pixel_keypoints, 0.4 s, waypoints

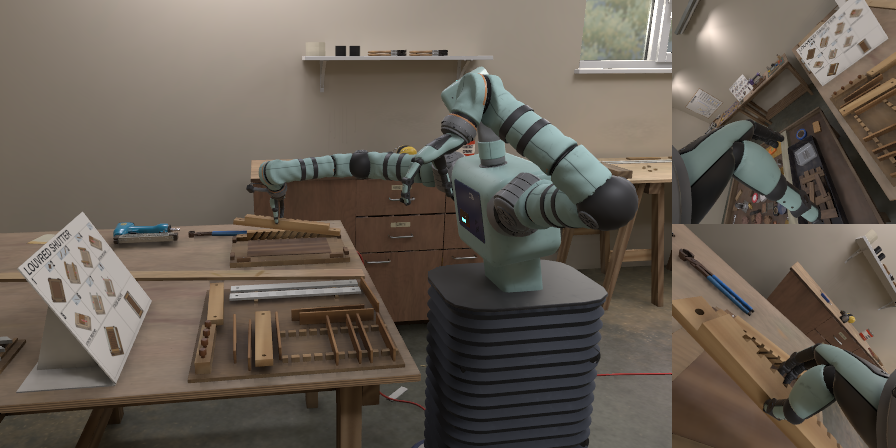R -195 -17 1911, 1 96 27, 11 -27 96, 28, tips 13 19 104, 21 59 105, 5 60 105. L 168 -53 1047, 1 96 28, 89 -13 44, 81, tips 13 10 103, 18 -89 104, 3 -90 105. Base. Camera 1441, 0 -96 -28

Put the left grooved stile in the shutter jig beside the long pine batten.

R441438497441492501443488494t503530489i497484495m499485494 L594360494614454495568463495
